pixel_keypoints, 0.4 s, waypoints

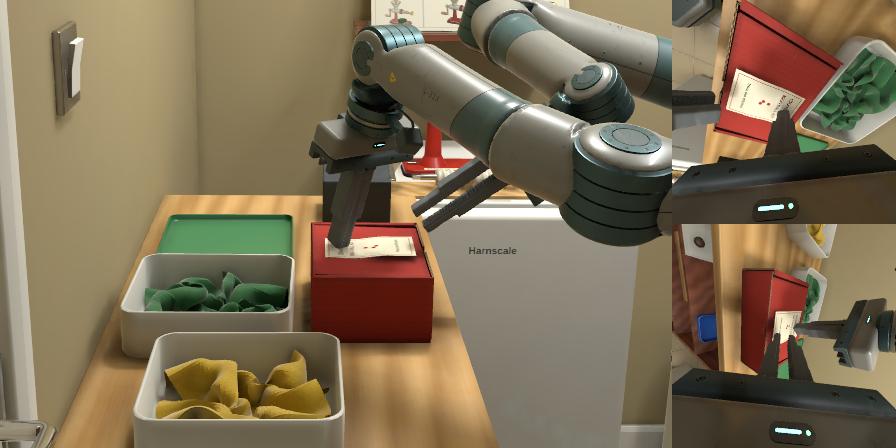R 116 -12 1432, -82 56 16, -58 -77 -26, 14. L 5 15 1437, -22 81 54, -80 16 -57, 0. Base. Camera 544, 1 -95 -30

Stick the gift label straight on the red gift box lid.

R657334552600445555567376547 L534387499506507498520502499 B500500500
